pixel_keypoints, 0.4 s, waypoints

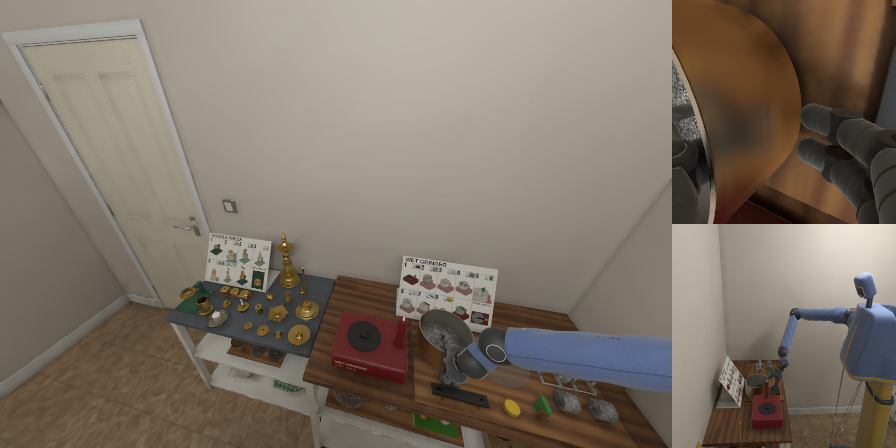R 420 536 856, 12 54 83, -20 84 -51, 23, tips 0 -24 176, 15 22 178, -15 22 178. Base. Camera 1760, -1 -87 -50

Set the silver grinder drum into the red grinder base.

R619706499608700496608714503t500504500i500495500m500495500 B500501500
